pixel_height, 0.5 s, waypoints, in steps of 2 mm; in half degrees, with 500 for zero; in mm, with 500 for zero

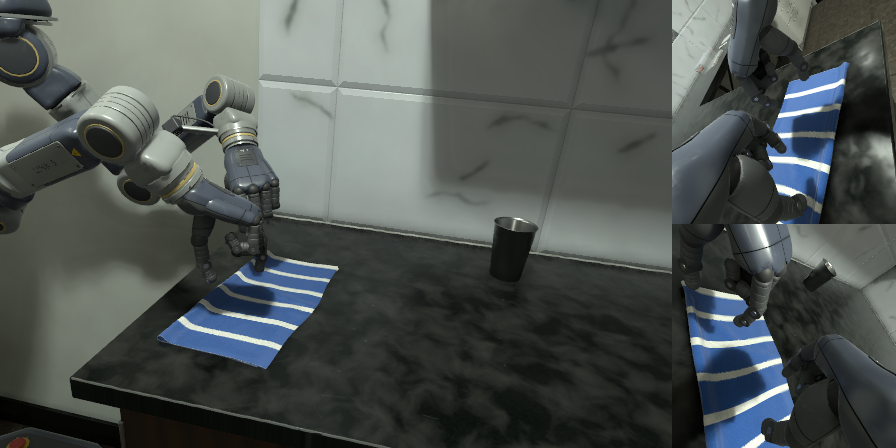R -118 300 583, 11 99 -5, 89 -8 45, 34, tips 15 13 124, 15 81 126, 6 43 74, -10 40 66, -22 39 59. L -125 299 716, 12 99 -4, -38 8 92, 33, tips 15 -13 125, 15 -80 126, 6 -44 75, -10 -40 66, -21 -39 59. Camera 1219, 3 36 93, 100 -7 0

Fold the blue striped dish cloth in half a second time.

R280268453487433495499t500501500i500500500m500500500r500500500l501500499 L235250453506565488501t500500500i500499500m500501500l501500499
